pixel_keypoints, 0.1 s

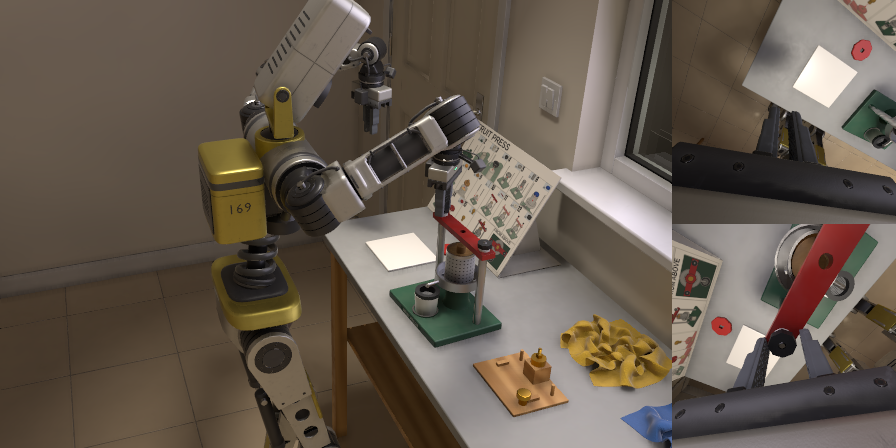R 254 -40 1804, 1 87 49, -45 44 -78, 38. L 92 -255 2020, 0 88 48, 61 38 -70, 12. Base. Camera 1074, -1 -88 -48

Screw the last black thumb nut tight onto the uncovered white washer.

R608405500604465502607482499 L534291500 B500500500
